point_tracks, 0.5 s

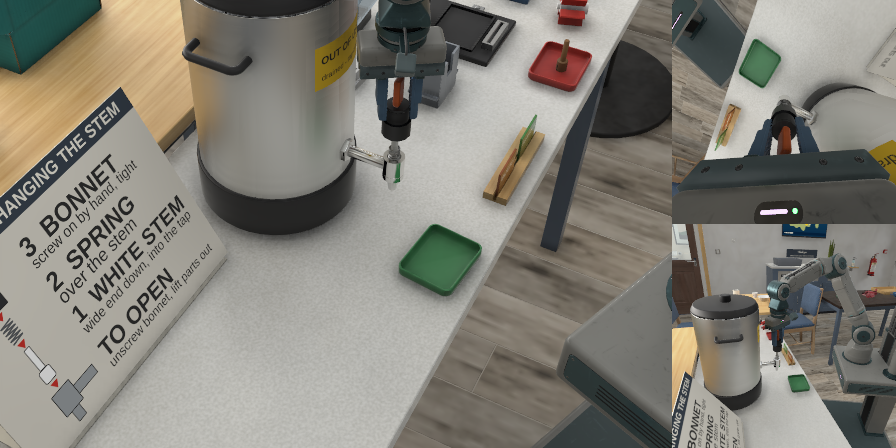R 85 -159 1331, 0 67 74, -100 6 -5, 31. Camera 1105, 1 -68 -73
0: (400.8, 36.8, 1.242)
1: (415.0, 106.9, 1.332)
2: (378.0, 108.9, 1.330)

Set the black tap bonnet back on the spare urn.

0: (400.9, 45.6, 1.253)
1: (403.5, 114.6, 1.343)
2: (389.5, 116.4, 1.340)
